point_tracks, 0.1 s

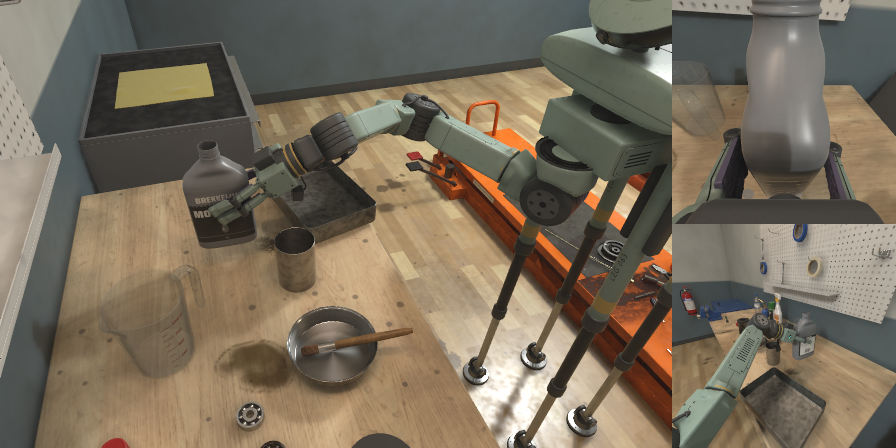R -216 -43 867, -87 47 17, -22 -67 71, 55. Camera 674, 0 -77 -64
0: (274.8, 169.9, 0.847)
1: (222.4, 213.3, 0.840)
2: (220.7, 188.4, 0.894)

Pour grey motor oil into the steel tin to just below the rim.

0: (292.8, 159.5, 0.838)
1: (239.3, 200.4, 0.843)
2: (237.7, 174.8, 0.888)
